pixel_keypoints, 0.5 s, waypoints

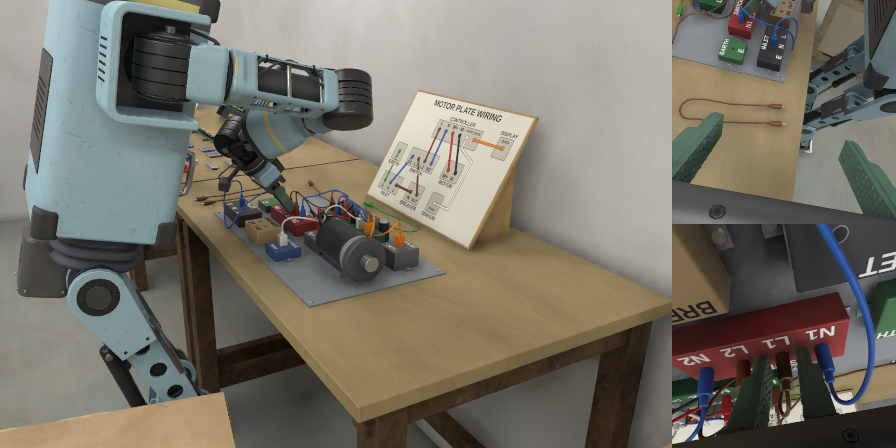R -113 -47 1447, 51 67 53, -46 -31 83, 22. L -397 -328 1632, 33 89 -33, -88 16 -44, 99. Base. Camera 518, 0 -94 -35

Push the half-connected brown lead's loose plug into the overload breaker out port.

R414371478448435476439426484 L338258500
